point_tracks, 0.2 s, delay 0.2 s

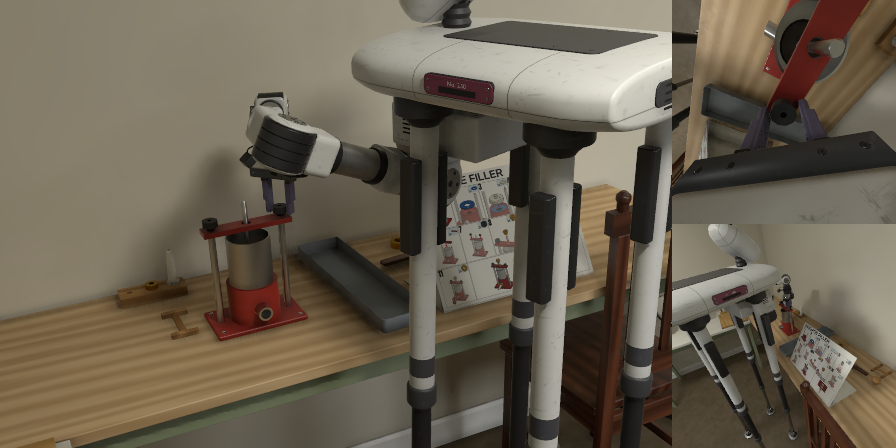R -123 -37 1792, 5 92 38, -90 -12 42, 41. Base. Camera 894, -5 -92 -38
0: (274.7, 154.2, 1.747)
1: (291.1, 207.7, 1.779)
2: (267.2, 204.7, 1.805)
base: (0.000, 0.000, 0.000)

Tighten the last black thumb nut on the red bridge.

0: (274.8, 154.2, 1.747)
1: (286.5, 207.1, 1.784)
2: (271.9, 205.2, 1.800)
